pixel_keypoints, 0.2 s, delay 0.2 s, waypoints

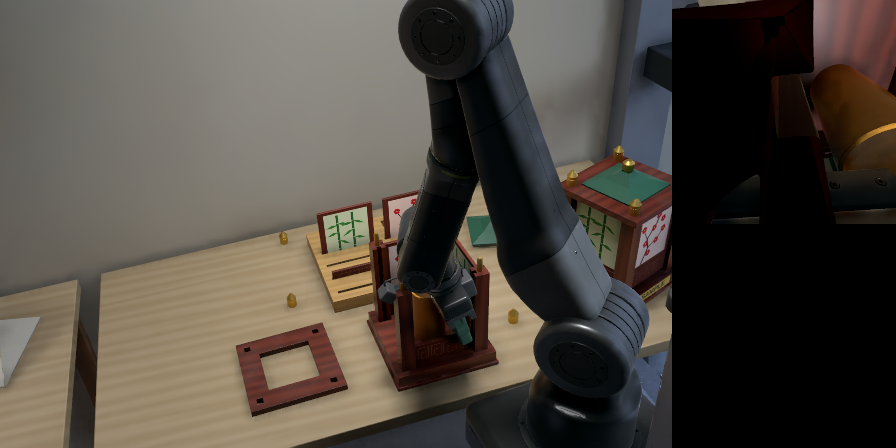R 211 181 1166, 35 74 58, -25 -52 82, 20. Camera 899, -10 -82 -56

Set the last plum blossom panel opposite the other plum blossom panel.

R605532464628623465619600466
